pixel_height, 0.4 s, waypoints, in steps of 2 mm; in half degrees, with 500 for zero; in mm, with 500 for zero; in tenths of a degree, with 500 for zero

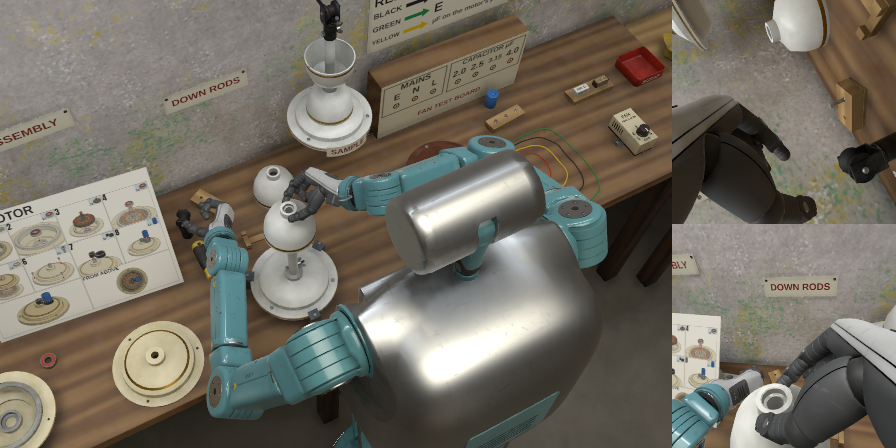R -77 1269 841, -67 71 -22, -32 0 95, 16, tips 15 25 124, 15 67 125, 6 45 63. L -299 1454 943, -78 42 46, -50 0 -86, 27, tips 15 -18 125, 15 -76 125, 7 -43 74. Base. Camera 2452, 1 84 53, 100 -1 0

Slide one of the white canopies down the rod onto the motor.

R291237533500500499485t501517496i503483495m500500500 L195214499t501500500i500501500m500500500 B500500500
